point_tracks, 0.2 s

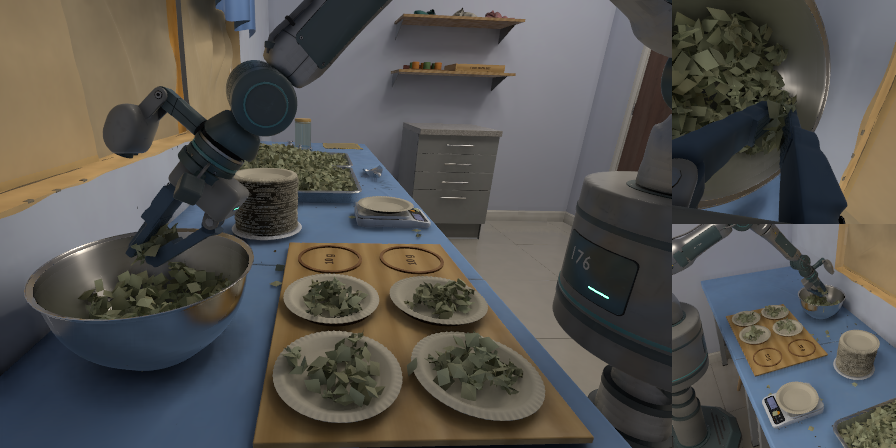R -251 33 490, -65 73 19, -75 -66 -6, 11. Base. Camera 342, 3 -94 -33
0: (196.1, 178.5, 0.468)
1: (151.7, 255.7, 0.491)
2: (133.0, 240.1, 0.490)
base: (0.000, 0.000, 0.000)

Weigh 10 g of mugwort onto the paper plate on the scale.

0: (197.4, 174.3, 0.464)
1: (142.6, 247.6, 0.482)
2: (123.5, 230.6, 0.476)
